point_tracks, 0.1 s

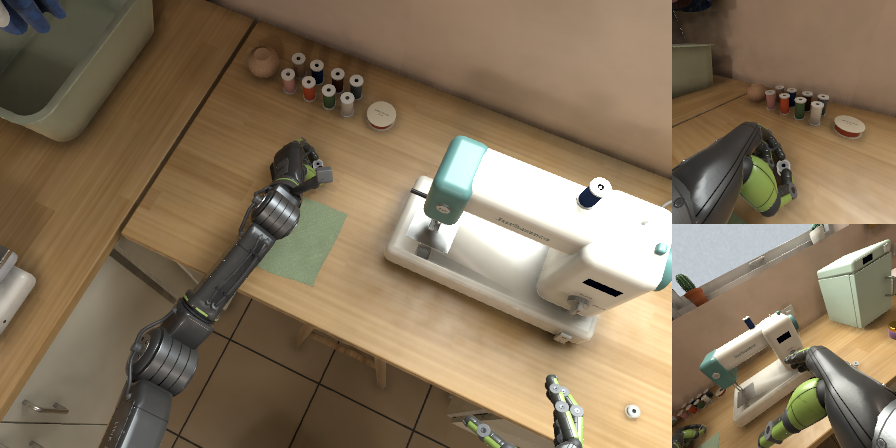R 225 229 693, -35 -60 72, 92 -37 13, 96, tips 15 -12 123, 21 106 124, 4 106 125, -13 107 122, -28 104 102. L -33 -119 1086, 51 -3 86, 42 88 -22, 6, tips 18 -31 107, 18 -60 109, 6 -44 68, -10 -41 60, -21 -40 55. Camera 980, 0 -35 -94
0: (575.7, 494.7, 0.607)
1: (472.3, 422.9, 0.685)
2: (552.6, 385.0, 0.701)
3: (0.015, -0.012, 0.123)
4: (0.021, 0.106, 0.124)
5: (0.004, 0.106, 0.125)
6: (-0.013, 0.107, 0.122)
7: (-0.028, 0.104, 0.102)
10: (282.7, 158.6, 0.983)
11: (321.3, 168.7, 1.083)
12: (315.9, 157.6, 1.089)
13: (0.018, -0.031, 0.107)
14: (0.018, -0.060, 0.109)
15: (0.006, -0.044, 0.068)
16: (-0.010, -0.041, 0.060)
17: (-0.021, -0.040, 0.055)

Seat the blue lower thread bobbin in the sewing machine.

0: (575.7, 494.7, 0.607)
1: (472.3, 422.9, 0.685)
2: (552.6, 384.9, 0.701)
10: (283.3, 155.8, 0.966)
11: (322.1, 165.5, 1.067)
12: (317.4, 155.8, 1.072)
13: (0.018, -0.033, 0.105)
14: (0.018, -0.056, 0.107)
